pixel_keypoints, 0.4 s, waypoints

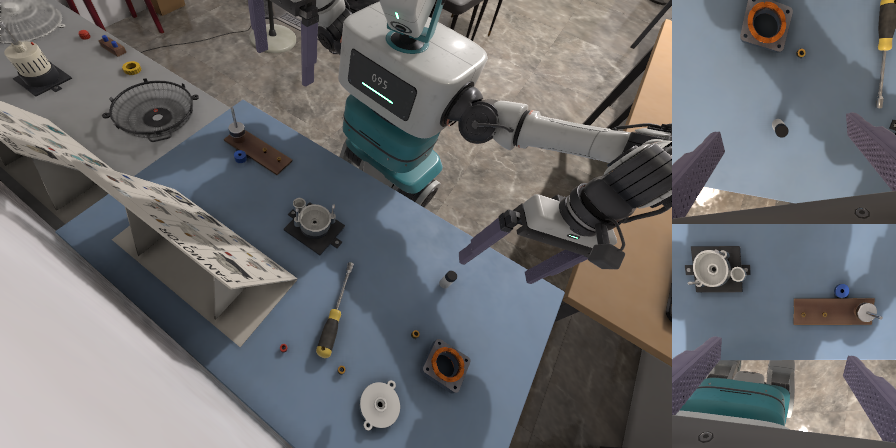R -104 -326 675, -8 52 85, -71 -63 32, 128. L 297 76 614, -28 51 81, -95 -28 -15, 128. Base. Camera 1715, 8 -52 -85

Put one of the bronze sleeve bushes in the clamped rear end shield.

R444159500473283500424231500 L702562580619582565682602583 B500500500
